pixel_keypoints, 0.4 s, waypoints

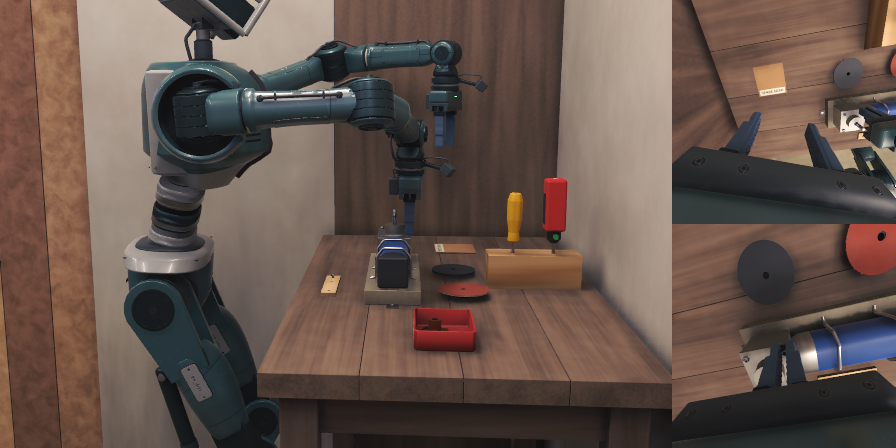R 161 10 1815, 1 98 19, -8 19 -98, 8. L 264 -201 1998, 1 98 18, -45 16 -88, 62. Base. Camera 448, 0 -98 -18

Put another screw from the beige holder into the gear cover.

R572425500572503504572508496 L608300500602377500613373500 B500500500
